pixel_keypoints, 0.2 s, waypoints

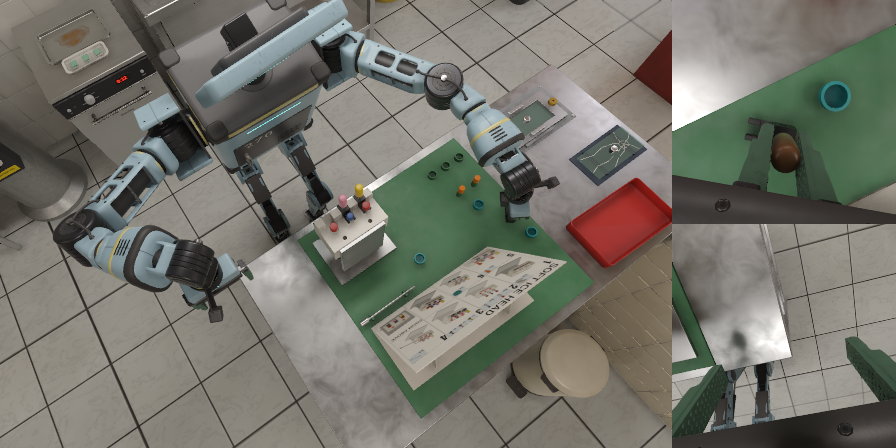R -250 150 930, 6 37 93, -82 54 -16, 110. L 524 -36 1188, 34 36 87, -7 93 -36, 20. Base. Camera 1180, -6 -37 -93

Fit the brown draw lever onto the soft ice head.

R372577500 L667443450666479456666469450 B500500500
